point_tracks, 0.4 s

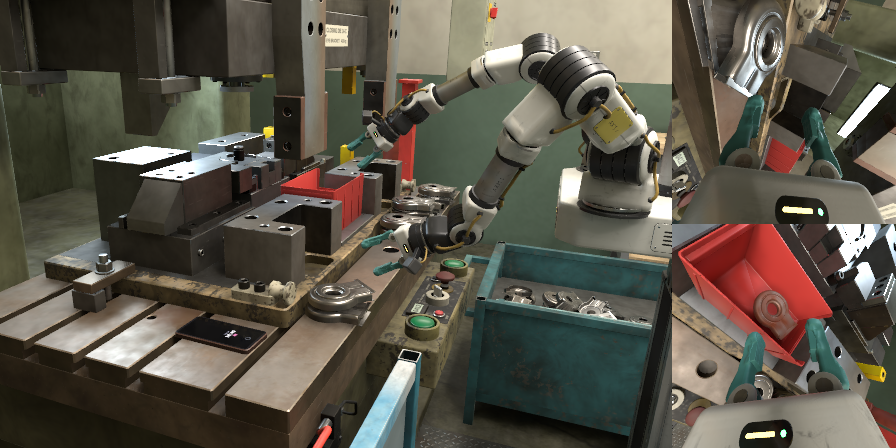R 58 -182 1523, -74 57 37, -42 -81 42, 46. L 78 65 1150, -84 33 44, -41 -91 -10, 44. Camera 533, 2 -95 -30
0: (391.9, 125.6, 1.479)
1: (362.4, 163.8, 1.509)
2: (351.6, 144.8, 1.536)
10: (428.3, 236.6, 1.097)
11: (367.4, 241.2, 1.147)
12: (380.3, 269.9, 1.154)

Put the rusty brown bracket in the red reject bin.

0: (403.6, 122.8, 1.472)
1: (372.4, 160.3, 1.498)
2: (363.8, 142.7, 1.535)
10: (428.3, 236.4, 1.097)
11: (367.5, 241.1, 1.147)
12: (380.4, 269.8, 1.154)
